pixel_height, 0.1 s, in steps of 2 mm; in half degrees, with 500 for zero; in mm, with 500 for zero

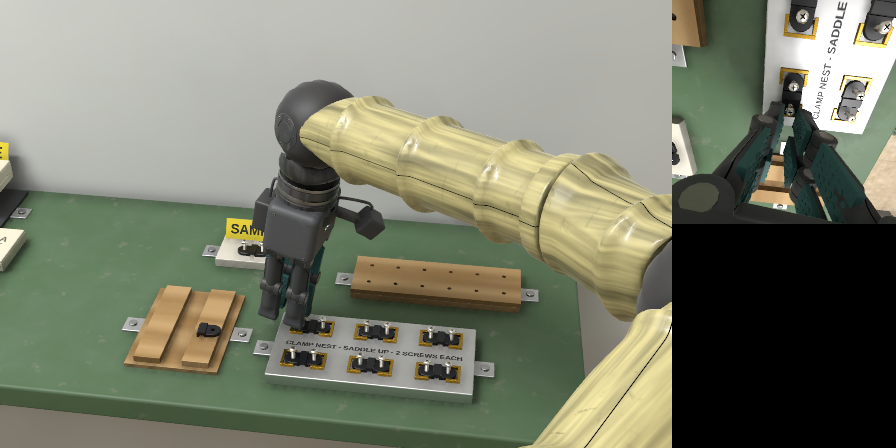R -53 687 914, -16 99 5, -32 0 -95, 12. Camera 1533, 0 54 84, 100 0 0

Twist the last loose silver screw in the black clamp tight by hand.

R285305423500450500500
